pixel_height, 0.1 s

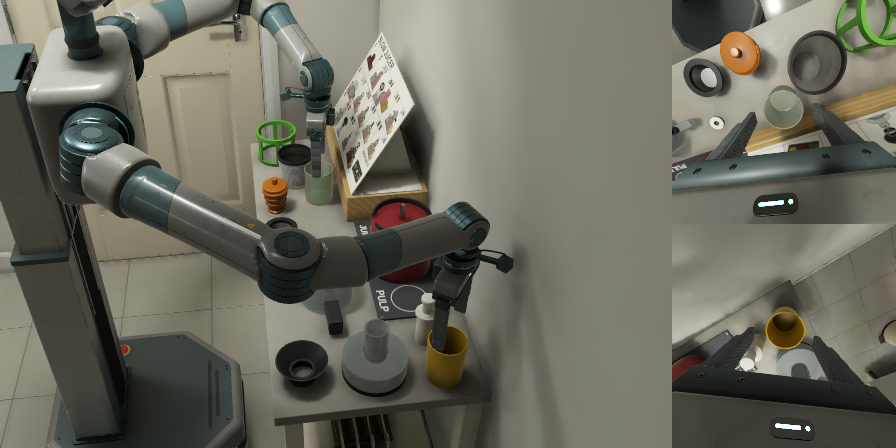R 234 1089 1016, 0 100 0, -49 0 -87, 108. L -45 1118 1647, 0 100 0, 7 0 100, 104. Base. Camera 1242, 0 63 78, 100 0 0

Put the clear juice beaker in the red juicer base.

R449324153 L318170091500500500500 B500500500
